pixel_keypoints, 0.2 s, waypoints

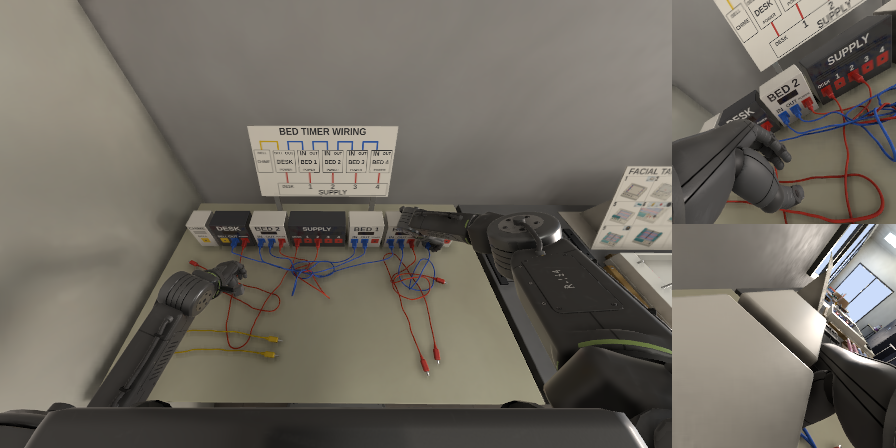R 328 68 799, 9 56 82, 99 -14 -1, 10, tips 12 27 105, 17 50 107, 5 49 106, -10 41 101, -23 42 92. L -261 163 623, 14 61 78, 17 76 -63, 28, tips 13 -19 104, 17 -60 105, 3 -59 105, -11 -60 102, -23 -62 91. Base. Head 0 50. Camera 705, 0 -64 -77

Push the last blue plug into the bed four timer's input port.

R599497505587526505592524505t507540477i499473487m499487494r500498499l500501500 L383554505406599499408571508t500500500i500500500m500500499 B500500500 E500500
